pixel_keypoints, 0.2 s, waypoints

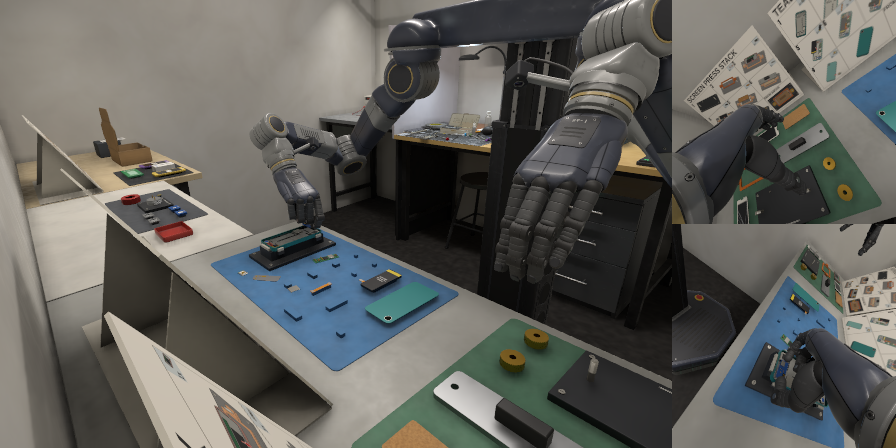R -64 8 903, 6 92 38, 60 27 -76, 15, tips 17 25 107, 18 67 108, 6 43 69, -10 41 61, -22 41 55. L 218 22 428, 5 92 38, 77 -28 57, 96, tips 15 12 123, 21 -106 124, 4 -106 125, -13 -107 122, -28 -104 102. Base. Camera 386, -5 -92 -38

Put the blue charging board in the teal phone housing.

R467430500467503497475508503t500501499i500497499m500500501r500500500l500499500 L715363500721506500670555500 B500500500
